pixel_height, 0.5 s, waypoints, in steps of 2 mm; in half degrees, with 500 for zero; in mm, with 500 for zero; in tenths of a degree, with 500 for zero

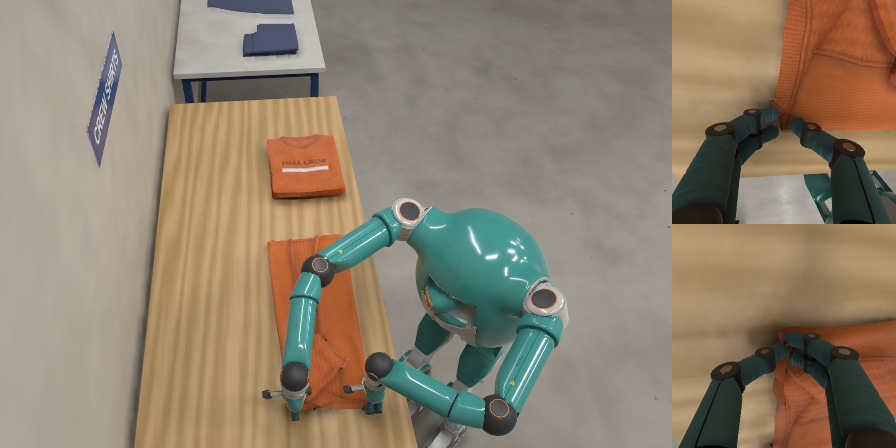R -74 1557 790, -4 99 16, -15 -17 97, 0, tips 0 -5 142, 12 9 145, -12 10 145. L 140 1547 806, -3 99 12, -16 -12 98, 11, tips 0 15 145, 12 -14 146, -12 -13 146. Base. Camera 2375, 2 72 70, 100 -3 0

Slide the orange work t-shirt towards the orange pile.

R292406408500500500500t500519489i500482492m500481491 L368399414499494500551t500526501i500475501m500474501 B500500500
